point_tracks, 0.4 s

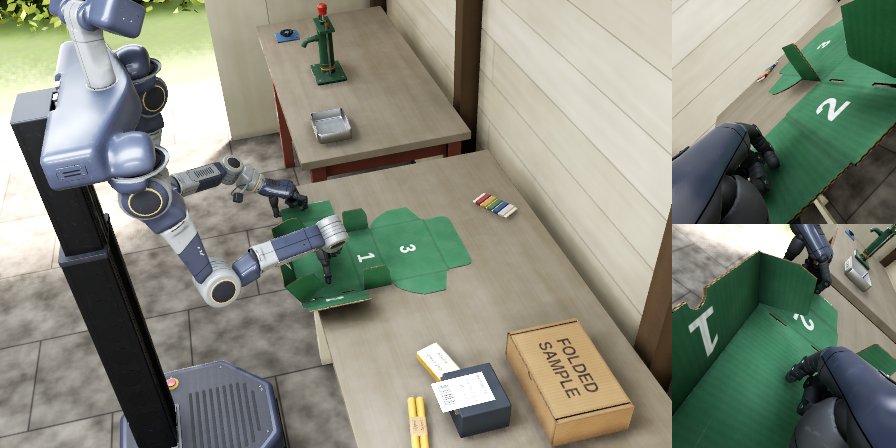R -28 113 1950, 9 77 63, -19 -61 77, 65, tips 18 -9 122, 15 99 125, 6 44 74, -10 40 66, -21 39 60. L -125 -30 2176, 41 72 55, -91 28 31, 29, tips 16 -17 107, 16 -77 107, 6 -44 74, -10 -40 66, -21 -39 60. Base. Camera 1314, -8 -78 -62
0: (320.1, 230.8, 1.874)
1: (327.4, 275.1, 1.917)
2: (321.7, 254.5, 1.983)
3: (0.018, -0.009, 0.122)
4: (0.015, 0.099, 0.125)
5: (0.006, 0.044, 0.074)
6: (-0.010, 0.040, 0.066)
7: (-0.021, 0.039, 0.060)
10: (275.6, 183.2, 2.109)
11: (286.6, 215.4, 2.183)
12: (300.9, 210.9, 2.168)
13: (0.016, -0.017, 0.107)
14: (0.016, -0.077, 0.107)
15: (0.006, -0.044, 0.074)
16: (-0.010, -0.040, 0.066)
17: (-0.021, -0.039, 0.060)
base: (0.000, 0.000, 0.000)

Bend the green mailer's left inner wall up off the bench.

0: (319.8, 233.4, 1.881)
1: (326.7, 277.6, 1.922)
2: (321.4, 258.6, 1.986)
3: (0.020, -0.009, 0.122)
4: (0.017, 0.092, 0.127)
10: (275.8, 173.3, 2.085)
11: (285.6, 207.0, 2.157)
12: (299.3, 205.0, 2.134)
15: (0.006, -0.044, 0.075)
16: (-0.010, -0.041, 0.066)
